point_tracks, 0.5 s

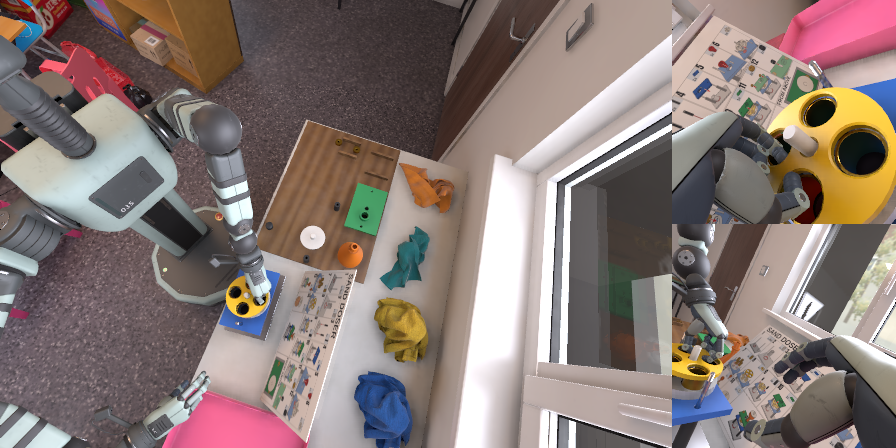R -333 369 711, 20 -29 93, 86 -40 -31, 50, tips 13 8 105, 20 71 105, 5 71 105, -8 34 55. L -234 200 894, -21 42 88, -51 -82 28, 4, tips 14 -27 90, 15 -51 91, 5 -38 53, -8 -36 47. Base. Camera 1829, 10 -35 -93
0: (154.0, 427.9, 0.599)
1: (182.4, 384.0, 0.722)
2: (203.6, 376.9, 0.700)
3: (0.013, 0.008, 0.105)
4: (0.020, 0.071, 0.105)
5: (0.005, 0.071, 0.105)
6: (-0.008, 0.034, 0.055)
10: (254.4, 280.4, 0.789)
11: (253.8, 287.3, 0.898)
12: (257.4, 294.5, 0.891)
13: (0.014, -0.027, 0.090)
14: (0.015, -0.051, 0.091)
15: (0.005, -0.038, 0.053)
16: (-0.008, -0.036, 0.047)
base: (0.000, 0.000, 0.000)

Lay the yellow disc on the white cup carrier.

0: (154.1, 427.8, 0.599)
1: (182.4, 384.0, 0.722)
2: (203.7, 376.8, 0.700)
10: (254.3, 280.3, 0.789)
11: (253.1, 286.1, 0.899)
12: (257.8, 295.7, 0.890)
13: (0.013, -0.020, 0.090)
14: (0.014, -0.057, 0.090)
